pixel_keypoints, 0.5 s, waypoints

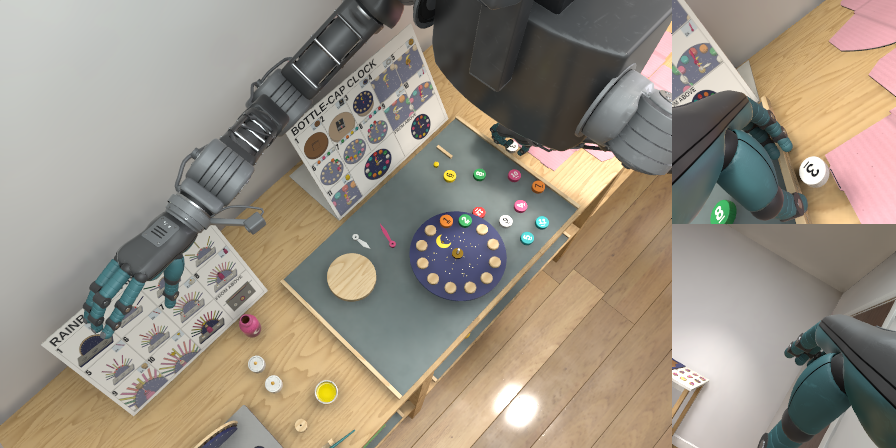R -267 122 837, -35 86 39, -49 19 -85, 96, tips 15 -12 123, 21 106 124, 4 106 125, -13 107 122. L 451 -205 1589, 8 40 91, 71 61 -34, 46, tips 15 -16 125, 23 -77 125, 6 -77 125, -10 -40 66. Base. Camera 1439, -8 -41 -91

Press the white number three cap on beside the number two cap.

R325521500334613500270653500t500500500i500500500r500500500 L685334506688384506663362506t500500500i500500500m500500500r500500500
